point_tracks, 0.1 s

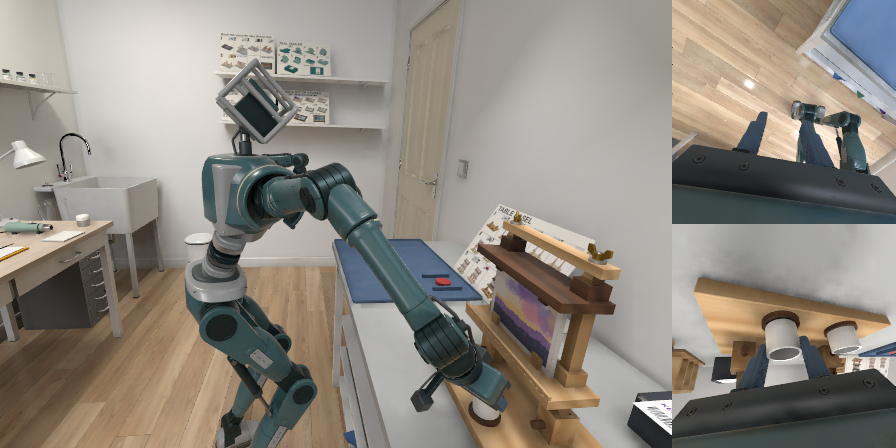R 267 303 594, 56 64 52, -55 -19 81, 43. L -164 -77 1514, -4 96 27, 44 26 -86, 46. Base. Camera 514, 3 -96 -28
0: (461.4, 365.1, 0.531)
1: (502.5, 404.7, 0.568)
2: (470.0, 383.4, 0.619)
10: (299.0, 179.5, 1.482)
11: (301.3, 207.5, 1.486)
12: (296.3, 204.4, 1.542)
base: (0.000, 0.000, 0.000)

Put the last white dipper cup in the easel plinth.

0: (460.8, 366.9, 0.531)
1: (499.4, 403.9, 0.573)
2: (472.0, 386.1, 0.616)
